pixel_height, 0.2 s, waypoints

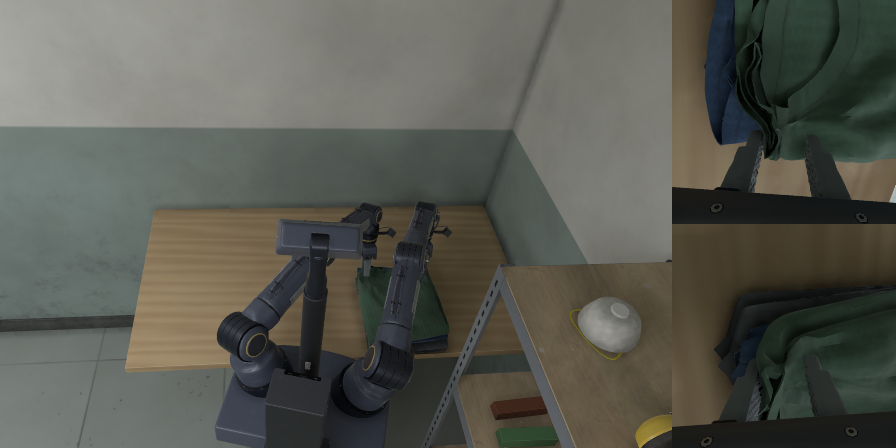R 424 1502 1345, 4 95 -29, 12 -30 -95, 35. L 226 1502 1318, 3 95 -30, 12 -30 -95, 35. Base. Camera 1603, 6 70 72, 100 -8 0

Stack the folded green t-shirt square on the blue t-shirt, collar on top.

R418265101501500500500 L364268101501500500500
